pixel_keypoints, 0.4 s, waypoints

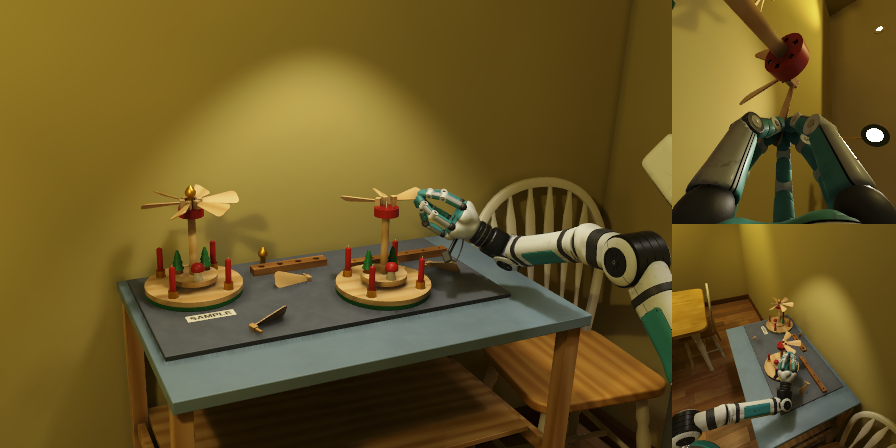R 204 -61 1841, -85 -52 -4, 51 -83 -24, 3, tips 0 -11 146, 10 -2 146, 5 7 147, -6 7 147, -12 -5 146. Base. Camera 772, 2 -95 -33

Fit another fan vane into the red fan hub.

R627500500582465500586457501t500499500i500500500m500500500r500500500 B500500500
